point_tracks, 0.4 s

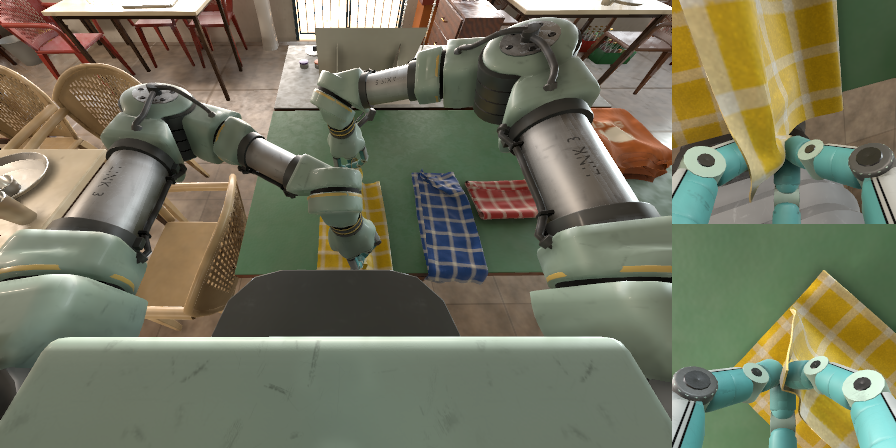R 45 -173 649, 20 29 94, 24 91 -34, 0, tips 0 -9 143, 6 4 143, -7 3 143. L 57 75 526, 25 51 83, 91 -41 -2, 0, tips 0 8 143, 5 -4 142, -6 -1 142. Base. Head 0 58. Camera 1389, 0 -53 -85
0: (343.8, 136.3, 0.537)
1: (349.7, 160.5, 0.652)
2: (351.5, 166.3, 0.645)
3: (0.000, -0.009, 0.143)
4: (0.006, 0.004, 0.143)
5: (-0.007, 0.003, 0.143)
10: (349.2, 230.3, 0.427)
11: (363.1, 253.1, 0.526)
12: (355.4, 256.6, 0.526)
13: (0.000, 0.008, 0.143)
14: (0.005, -0.004, 0.142)
15: (-0.006, -0.001, 0.142)
base: (0.000, 0.000, 0.000)
head: (-0.001, 1.012)

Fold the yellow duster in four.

0: (327.0, 148.2, 0.566)
1: (336.8, 165.4, 0.685)
2: (340.7, 178.3, 0.668)
3: (0.000, 0.014, 0.127)
4: (-0.023, -0.013, 0.116)
5: (0.022, -0.012, 0.116)
10: (330.6, 237.5, 0.451)
11: (355.7, 254.6, 0.547)
12: (339.1, 263.9, 0.549)
13: (0.000, -0.014, 0.128)
14: (-0.022, 0.013, 0.117)
15: (0.021, 0.012, 0.118)
head: (-0.003, 1.010)
